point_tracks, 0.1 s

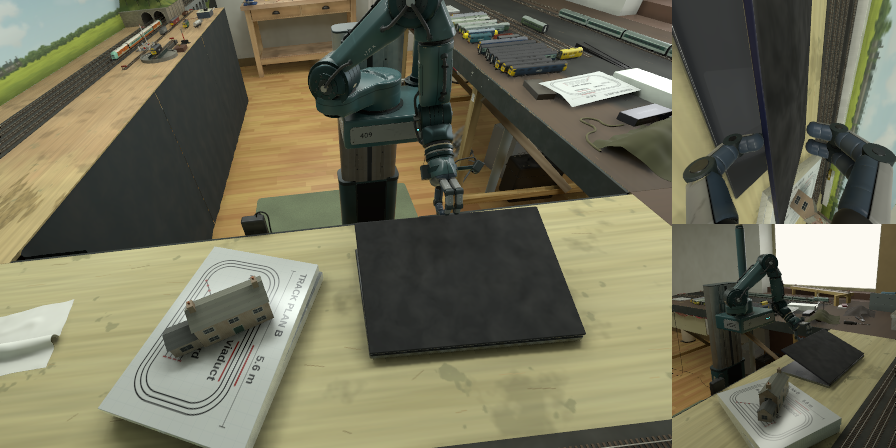R 239 -15 692, 10 99 -12, -1 -11 -99, 38, tips 0 -26 107, 10 27 109, -10 26 109. Camera 609, -7 -72 -69
0: (439.3, 161.6, 0.706)
1: (442.4, 217.6, 0.721)
2: (451.5, 213.9, 0.663)
3: (0.000, -0.026, 0.107)
4: (0.010, 0.027, 0.109)
5: (-0.010, 0.026, 0.109)

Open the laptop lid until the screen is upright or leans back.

0: (441.6, 157.5, 0.692)
1: (446.1, 214.3, 0.696)
2: (452.9, 210.8, 0.654)
3: (0.000, -0.019, 0.104)
4: (0.010, 0.026, 0.109)
